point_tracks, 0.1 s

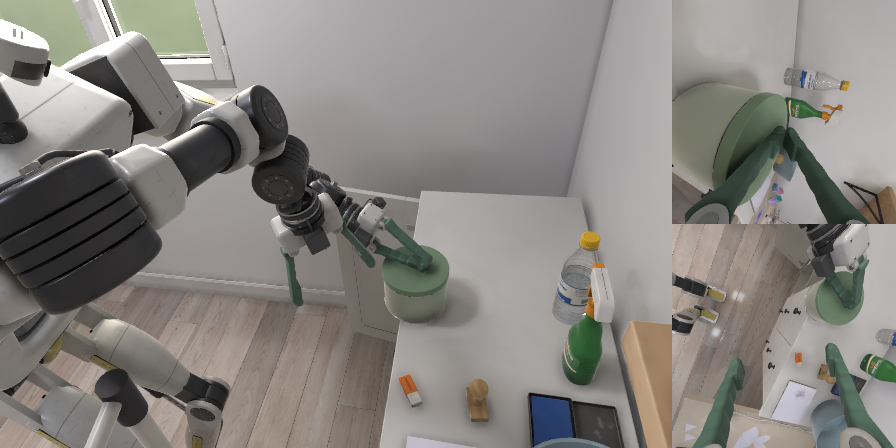R -6 91 836, 27 67 69, 88 -46 9, 124. L 182 80 1007, 83 52 -20, 20 -61 -77, 0. Camera 1644, -11 -76 -64
0: (309.8, 230.3, 0.753)
1: (294.1, 296.0, 0.829)
2: (368.1, 256.6, 0.843)
10: (374.0, 231.0, 1.030)
11: (424.6, 258.8, 0.999)
12: (421.3, 264.1, 1.014)

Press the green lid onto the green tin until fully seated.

0: (310.0, 231.4, 0.763)
1: (296.2, 293.6, 0.845)
2: (370.3, 257.1, 0.848)
10: (372.4, 230.2, 1.028)
11: (424.4, 256.1, 0.993)
12: (418.5, 265.3, 1.019)
